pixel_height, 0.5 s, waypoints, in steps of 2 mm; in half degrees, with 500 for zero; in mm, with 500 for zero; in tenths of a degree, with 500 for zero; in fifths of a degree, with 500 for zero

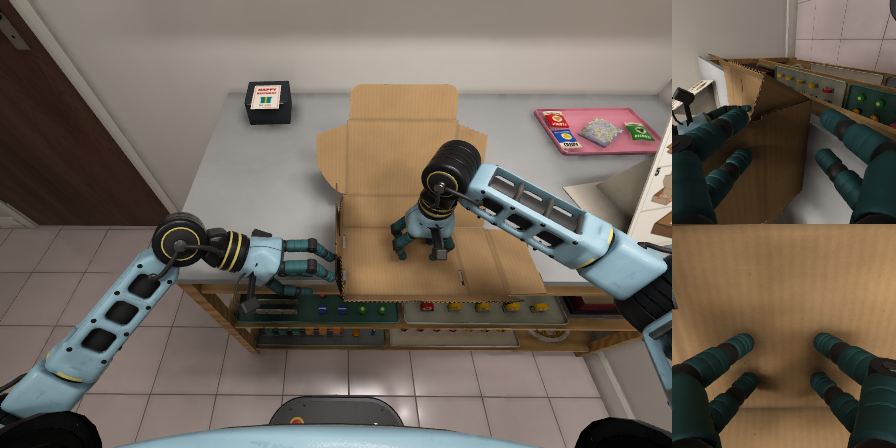R 169 526 313, 0 100 0, -100 0 2, 46, tips 19 -31 131, 19 31 131, -19 30 131, -19 -30 131. L -33 470 226, 82 57 2, -57 82 -2, 55, tips 19 35 131, 19 -35 131, -19 -35 131, -19 35 131. Base. Head 1 55. Camera 1343, 0 82 58, 100 0 0

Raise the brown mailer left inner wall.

R416249403500500500507t500499501i500507501m500500500r500499500 L292271438500505519501i500500500m500496501r500500500 B500500500
